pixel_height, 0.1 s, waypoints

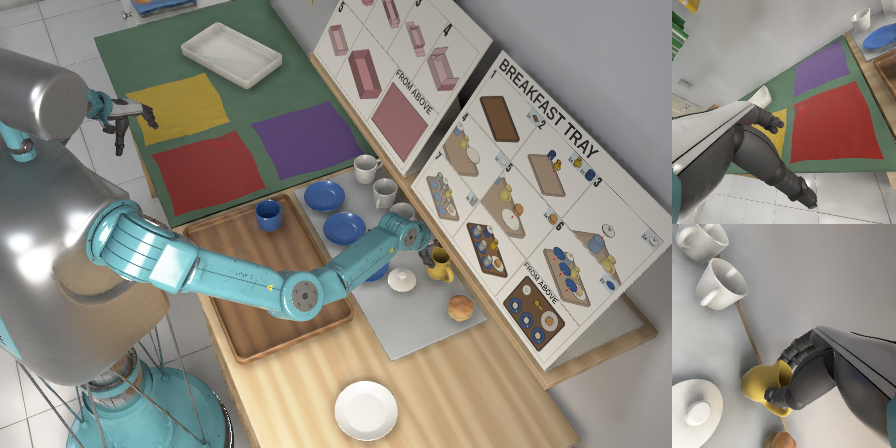R 224 1311 984, 26 96 -9, 64 -11 76, 37, tips 15 20 124, 21 71 126, 4 74 125. L -504 1191 1262, 0 100 0, -57 0 -82, 96, tips 15 12 123, 21 -106 124, 4 -106 125. Base. Camera 1392, -1 77 64, 100 1 0

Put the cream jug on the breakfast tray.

R434247109500500500485t501515497i499491498m500496499 L135136201 B500500500
